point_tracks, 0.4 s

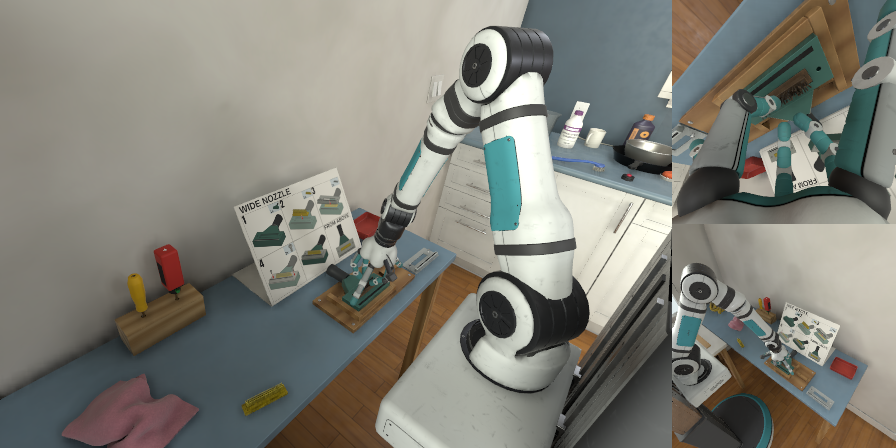R 90 151 1021, -25 73 63, -71 -58 40, 24, tips 0 -20 146, 113 -36 129, 12 16 146, -12 16 146, -112 -36 130. Base. Camera 753, 8 -84 -53
0: (379.9, 246.8, 0.945)
1: (372.0, 280.6, 1.013)
2: (360.6, 270.8, 1.030)
3: (0.000, -0.020, 0.146)
4: (0.113, -0.036, 0.129)
5: (0.012, 0.016, 0.146)
6: (-0.012, 0.016, 0.146)
7: (-0.112, -0.036, 0.130)
base: (0.000, 0.000, 0.000)

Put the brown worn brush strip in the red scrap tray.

0: (378.8, 253.6, 0.957)
1: (370.4, 285.8, 1.025)
2: (360.7, 277.4, 1.040)
3: (0.000, -0.015, 0.147)
4: (0.113, -0.036, 0.130)
5: (0.009, 0.013, 0.146)
6: (-0.010, 0.012, 0.146)
7: (-0.113, -0.037, 0.129)
